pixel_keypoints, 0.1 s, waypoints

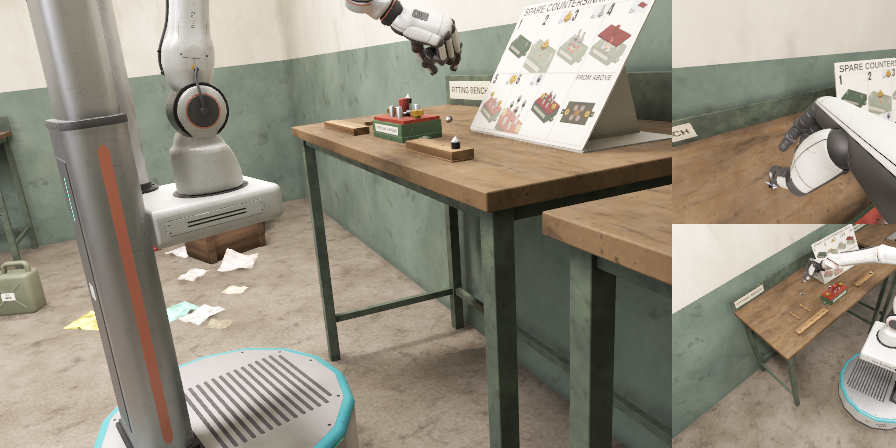R 280 -413 1484, 36 64 68, 90 -4 -44, 16, tips 21 40 177, 23 92 178, 8 62 106, -14 57 94, -31 55 85. Base. Camera 1058, -11 -95 -28

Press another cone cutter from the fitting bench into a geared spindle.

R593224506598282508614279504t500500500i499500500m501500500r500500501l500500501 B500500500
